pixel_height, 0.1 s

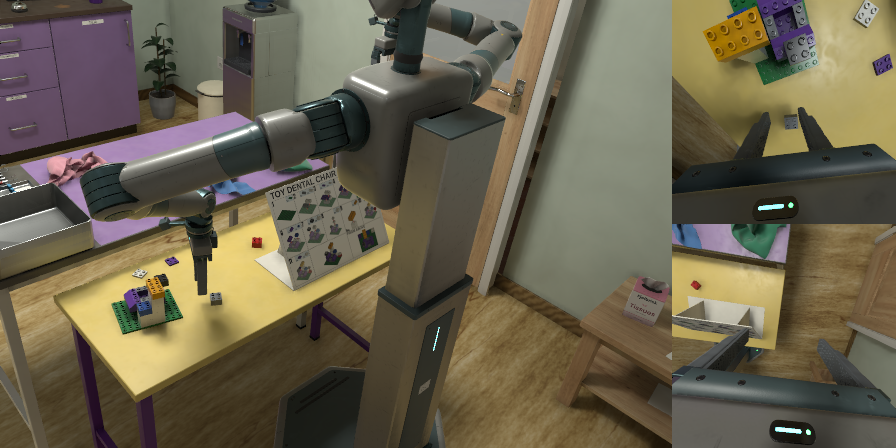R 230 668 1892, 0 100 0, 72 0 69, 128. L -270 1053 1293, 0 100 -1, -32 1 95, 52. Base. Camera 1134, 5 54 84, 100 -9 0

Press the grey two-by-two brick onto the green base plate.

R386087466 L212288050501506499500 B500500500
